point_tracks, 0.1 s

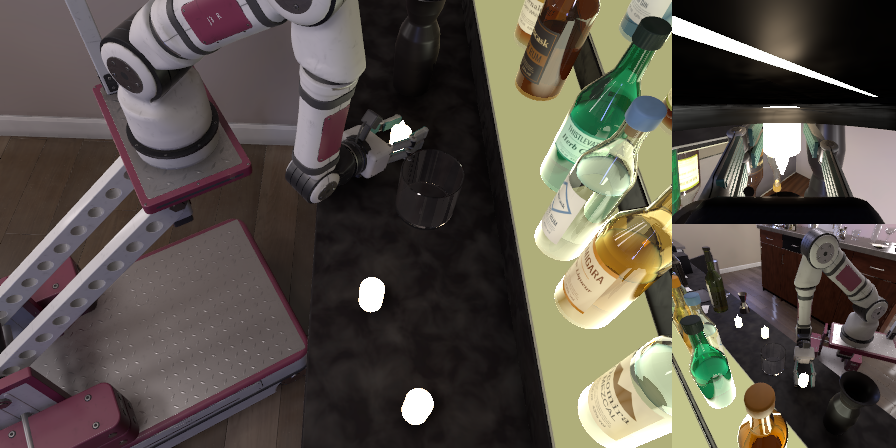R 132 -177 1013, 69 -41 60, -69 -61 38, 51. Camera 777, 1 -55 -83
0: (362.6, 150.3, 0.941)
1: (418.3, 140.1, 0.999)
2: (390.7, 119.8, 1.026)

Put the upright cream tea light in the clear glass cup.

0: (362.7, 148.2, 0.937)
1: (419.8, 139.3, 0.994)
2: (389.7, 117.4, 1.024)
